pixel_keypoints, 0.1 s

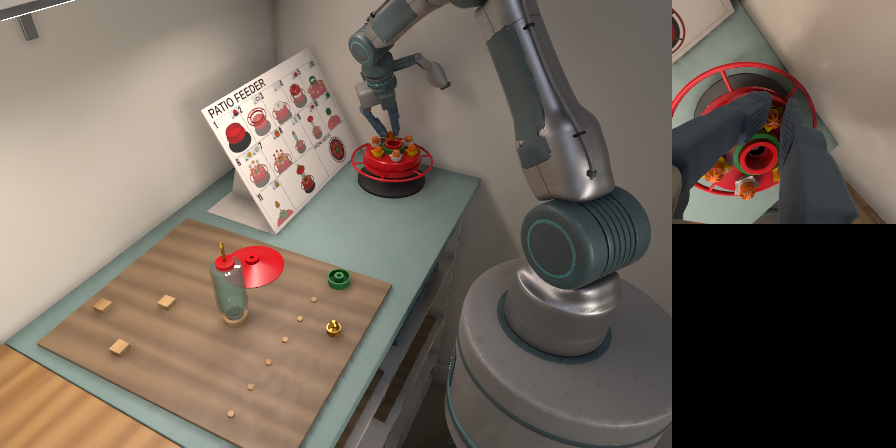R 141 -236 1260, 26 60 76, 95 -30 -9, 15. Base. Camera 694, -1 -79 -61

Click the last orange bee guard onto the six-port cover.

R546298498549359498560353499 B500500500
